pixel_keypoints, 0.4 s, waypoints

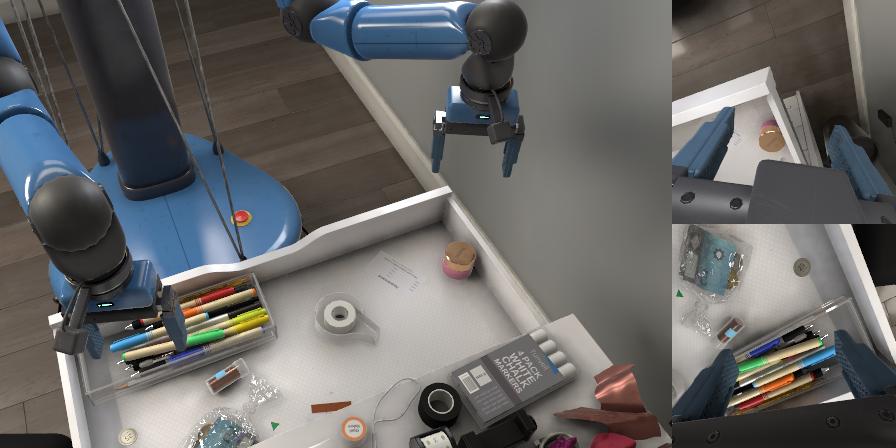R -244 144 787, 7 69 72, -100 10 1, 94. L 203 -91 956, 2 67 74, 99 7 -9, 94. Camera 1385, 1 -64 -77

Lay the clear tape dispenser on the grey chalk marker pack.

R273586507 L644317506
